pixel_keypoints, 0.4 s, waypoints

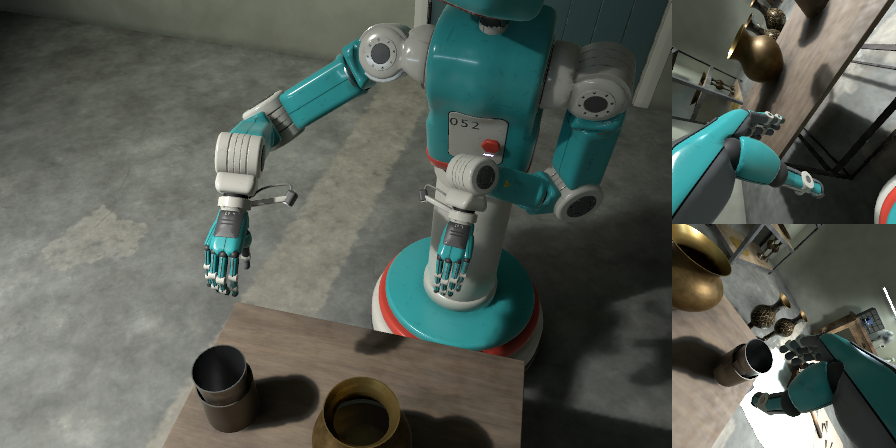R -131 71 765, 2 84 54, -20 53 -82, 47, tips 10 2 82, 14 60 83, 3 59 82, -8 60 80, -18 61 71. L 175 77 907, 5 72 70, 37 -66 66, 63, tips 10 8 81, 14 -69 82, 3 -70 83, -8 -70 80, -19 -69 68. Camera 1174, -4 -72 -69

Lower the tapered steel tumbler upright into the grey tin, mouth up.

done
